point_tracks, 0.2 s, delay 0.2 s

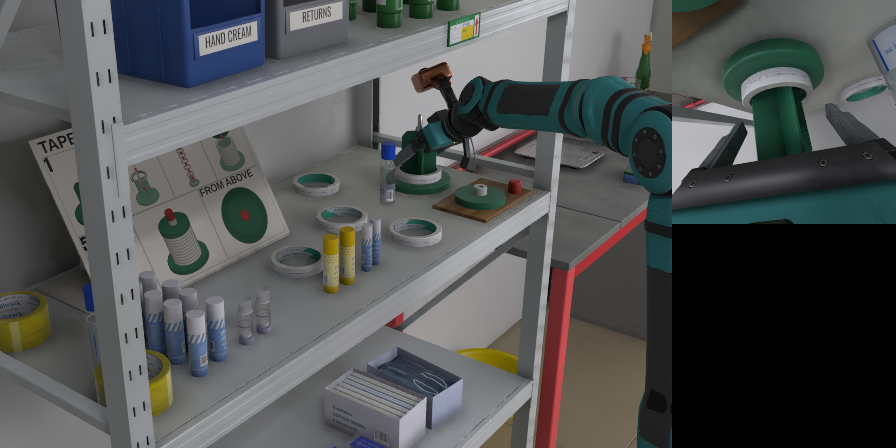R 174 -146 1933, -48 36 80, -77 26 -58, 110. Base. Camera 715, 0 -92 -40
0: (452.6, 127.1, 1.837)
1: (441.0, 146.0, 1.971)
2: (395.8, 159.6, 1.895)
base: (0.000, 0.000, 0.000)

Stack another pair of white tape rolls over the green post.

0: (423.2, 93.5, 1.834)
1: (412.4, 118.7, 1.965)
2: (368.6, 132.0, 1.884)
